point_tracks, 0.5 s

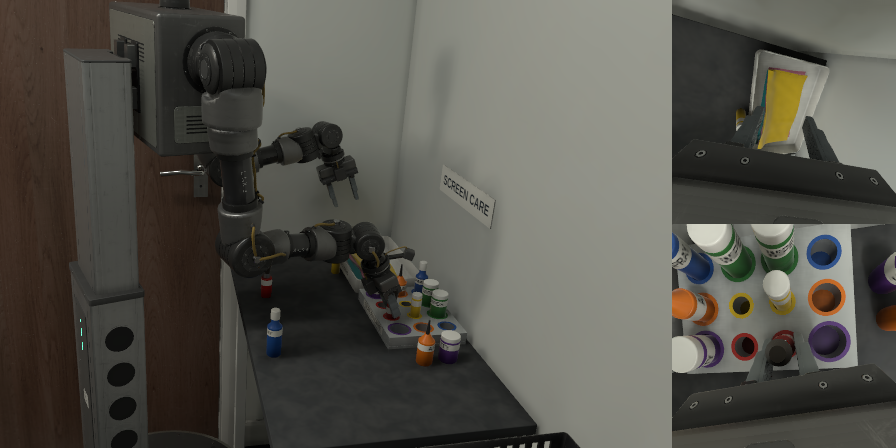R 140 211 1610, 32 82 46, 37 34 -86, 28. L 28 -75 1944, 26 87 41, 93 -34 12, 55. Base. Camera 797, 7 -94 -34
0: (377.1, 269.7, 1.554)
1: (387.0, 303.5, 1.631)
2: (395.6, 312.2, 1.589)
10: (333.9, 161.7, 1.894)
11: (356.1, 193.8, 1.948)
12: (332.8, 202.2, 1.939)
base: (0.000, 0.000, 0.000)

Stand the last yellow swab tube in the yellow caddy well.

0: (377.1, 269.7, 1.554)
1: (385.7, 302.2, 1.637)
2: (397.0, 313.6, 1.583)
